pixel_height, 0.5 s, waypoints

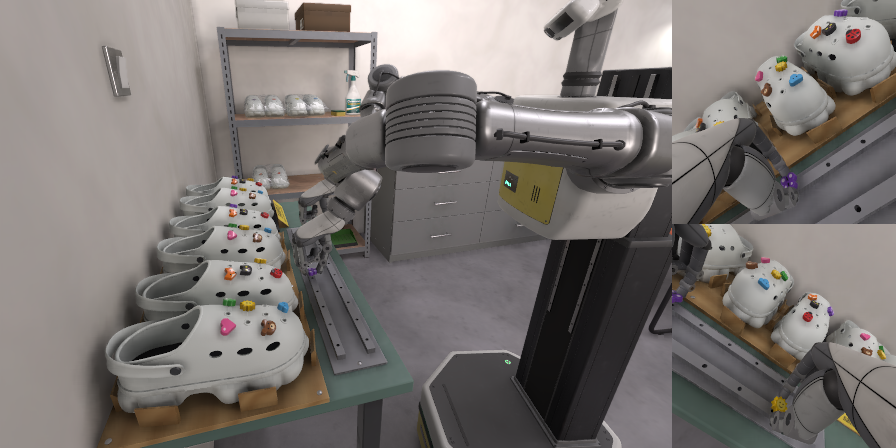R -67 399 915, -1 100 -1, -97 -1 -24, 8, tips 16 34 134, 16 68 135, 7 47 77, -11 44 69. L -59 398 678, -1 100 -1, 96 1 28, 6, tips 16 -34 134, 17 -65 135, 7 -47 77, -11 -43 68. Camera 430, 0 39 92, 100 1 0

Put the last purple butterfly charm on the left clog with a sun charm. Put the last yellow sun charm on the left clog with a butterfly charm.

R292208094480498508492t501511497i502489497m500500495r500501494 L285243111475496508494t501488497i502510497m500500495r500499495
